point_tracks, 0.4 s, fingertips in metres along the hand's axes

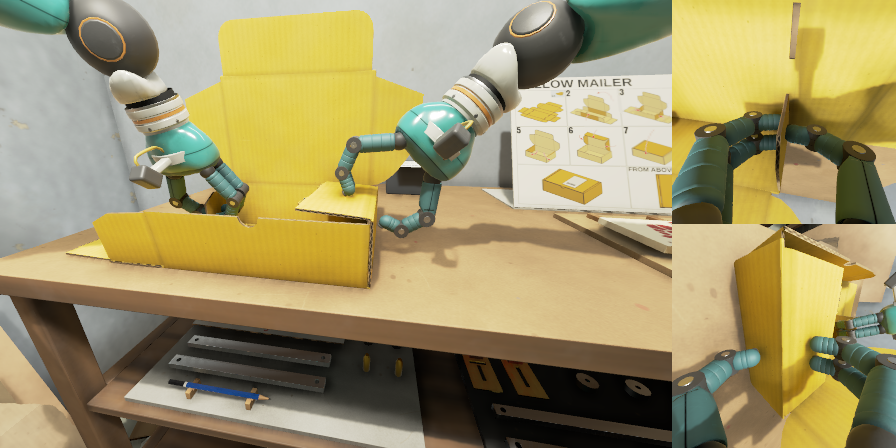R 35 -18 331, -68 66 34, -73 -67 -16, 49, tips 0 -33 130, 12 33 130, -12 33 131. L -180 -9 408, 18 76 63, -98 5 21, 0, tips 0 9 128, 12 -7 130, -12 -6 130. Base. Head 10 20. Camera 156, 0 -94 -34
0: (437.8, 136.8, 0.291)
1: (380.7, 226.6, 0.337)
2: (342.7, 190.3, 0.326)
3 thumb: (0.000, -0.033, 0.130)
4 index: (0.012, 0.033, 0.130)
5 middle: (-0.012, 0.033, 0.131)
10: (178.0, 145.7, 0.332)
11: (215.2, 217.9, 0.410)
12: (226.4, 217.2, 0.406)
13 thumb: (0.000, 0.009, 0.128)
14 index: (0.012, -0.007, 0.130)
15 middle: (-0.012, -0.006, 0.130)
base: (0.000, 0.000, 0.000)
head: (0.173, 0.349)

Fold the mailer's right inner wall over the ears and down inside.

0: (415.4, 137.3, 0.286)
1: (378.0, 234.7, 0.332)
2: (336.6, 209.2, 0.329)
3 thumb: (0.000, -0.027, 0.130)
4 index: (0.012, 0.032, 0.130)
10: (179.1, 149.4, 0.334)
11: (215.9, 221.1, 0.411)
12: (227.1, 220.4, 0.406)
13 thumb: (0.000, -0.008, 0.117)
14 index: (0.012, 0.009, 0.117)
15 middle: (-0.012, 0.008, 0.121)
